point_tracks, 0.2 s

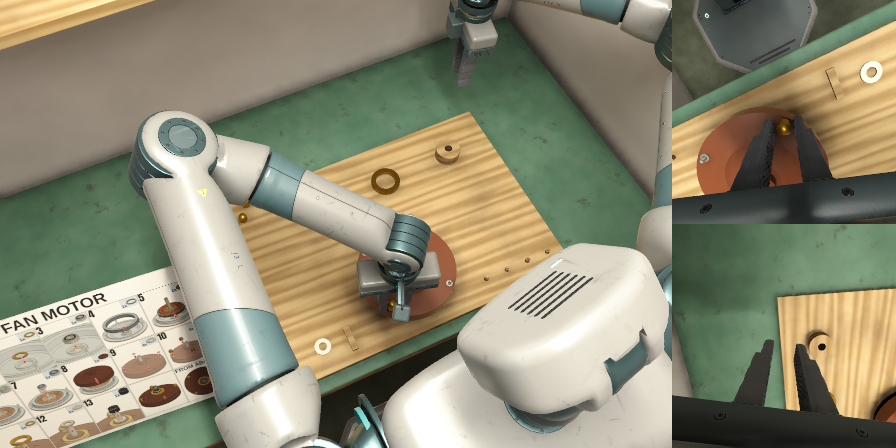R 253 -304 1215, 3 46 89, 20 87 -45, 27. L 103 146 1095, 2 46 89, -99 12 -3, 25. Base. Camera 1128, -3 -45 -89
0: (469.7, 29.5, 1.109)
1: (456.2, 64.8, 1.226)
2: (462.8, 82.2, 1.205)
10: (395.8, 278.1, 0.988)
11: (379.3, 304.2, 1.094)
12: (403.6, 301.1, 1.095)
base: (0.000, 0.000, 0.000)

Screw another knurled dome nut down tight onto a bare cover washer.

0: (469.6, 29.5, 1.109)
1: (456.1, 64.8, 1.226)
2: (462.8, 82.2, 1.205)
10: (395.5, 278.3, 0.988)
11: (383.1, 311.2, 1.088)
12: (399.5, 294.4, 1.102)
